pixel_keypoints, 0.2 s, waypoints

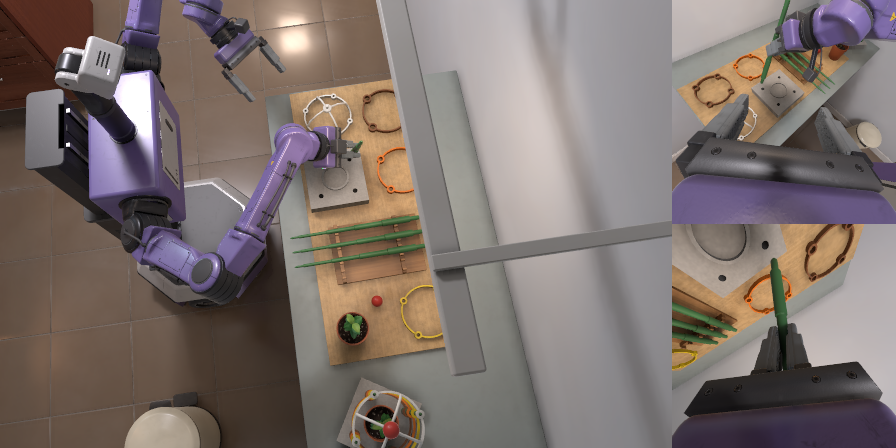R 43 -183 1396, 66 -3 75, 0 -100 -4, 13. L -168 -337 1333, 62 68 39, -66 72 -21, 94. Base. Camera 1477, -2 -30 -95

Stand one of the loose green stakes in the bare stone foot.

R481367510513378508511367512 L394227500 B500500500
